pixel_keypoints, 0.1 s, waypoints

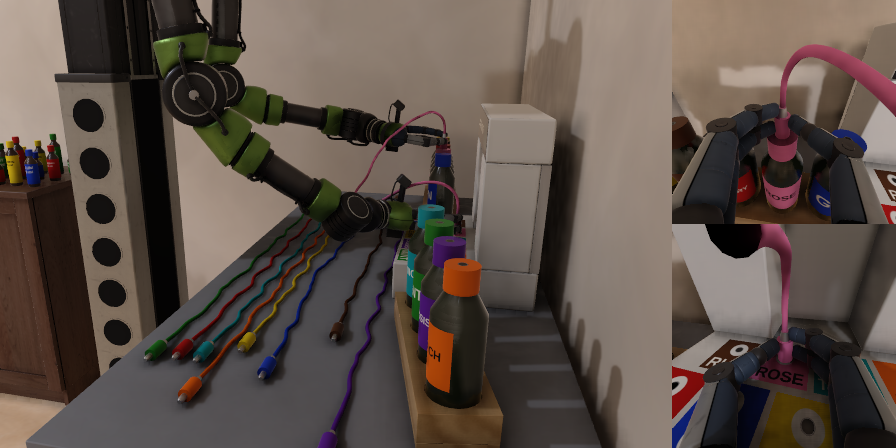R 239 -6 1062, 99 11 7, 4 22 -97, 8, tips 0 -12 143, 12 12 146, -12 14 147. L 260 -209 1291, 99 13 -5, -9 36 -93, 8, tips 0 12 143, 12 -13 146, -12 -14 147. Base. Camera 396, 0 -96 -29

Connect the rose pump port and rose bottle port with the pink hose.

R552483500608490496610494503t500500500i500501499m500498498 L551364500599372503598369497t500500499i500500499m500502498 B500500500
